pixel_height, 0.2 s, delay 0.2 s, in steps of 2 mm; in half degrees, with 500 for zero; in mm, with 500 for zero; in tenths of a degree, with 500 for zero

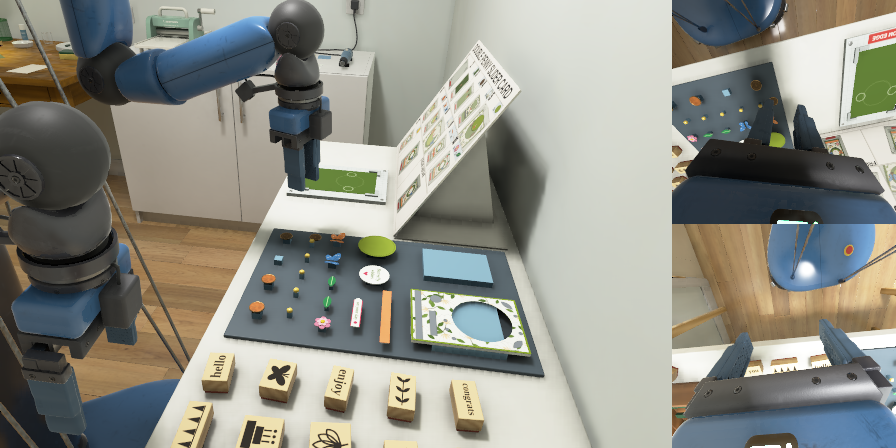R -215 357 304, -8 100 0, 6 0 100, 94. L -40 321 676, 4 100 5, 50 -7 86, 30. Base. Camera 1226, 2 52 86, 100 -4 0

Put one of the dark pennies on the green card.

R096371435 L289203437496467503500 B500500500
